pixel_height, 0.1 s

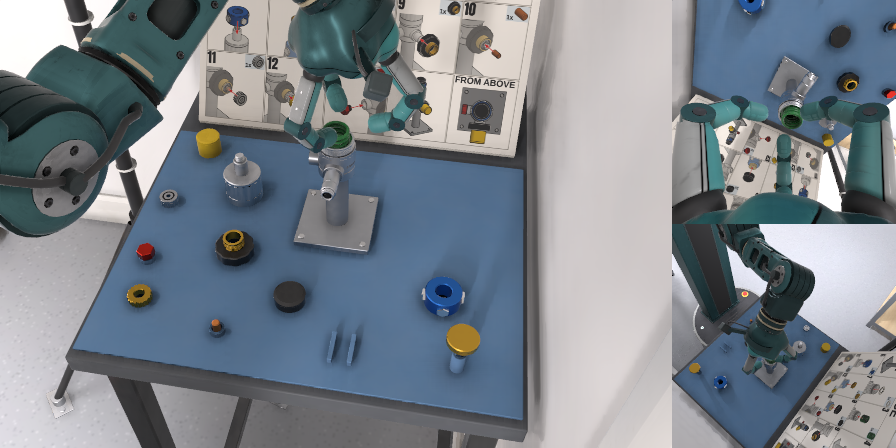R 9 462 552, 5 100 4, -98 4 21, 41, tips 0 -29 137, 25 14 137, -25 14 137. Base. Camera 613, 0 74 67, 100 1 0

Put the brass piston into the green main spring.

R379136158514512486501t500500500i500500500m500500500 B500500500
